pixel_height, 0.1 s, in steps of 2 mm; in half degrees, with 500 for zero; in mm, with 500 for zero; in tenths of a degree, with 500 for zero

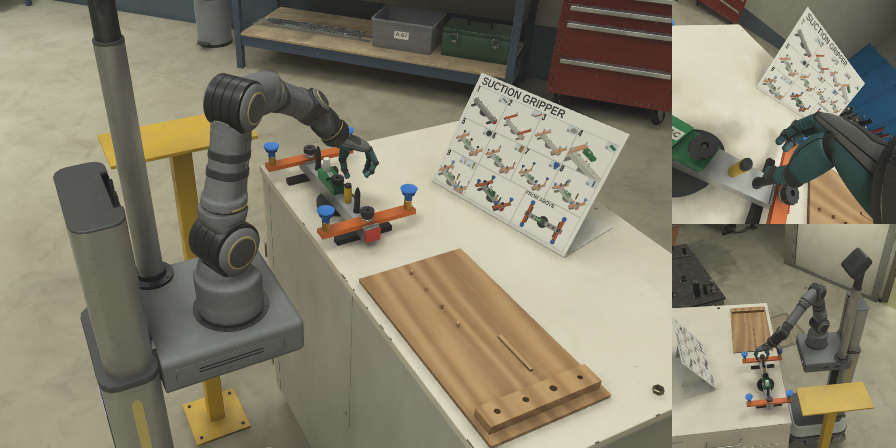R 52 848 1416, 1 100 2, 97 -2 24, 31, tips 12 18 105, 20 62 105, 6 62 105. Base. Camera 1885, 0 57 82, 100 -1 0

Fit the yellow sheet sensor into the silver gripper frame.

R374175523500500500527t500485500i500514500m500514500 B500500500
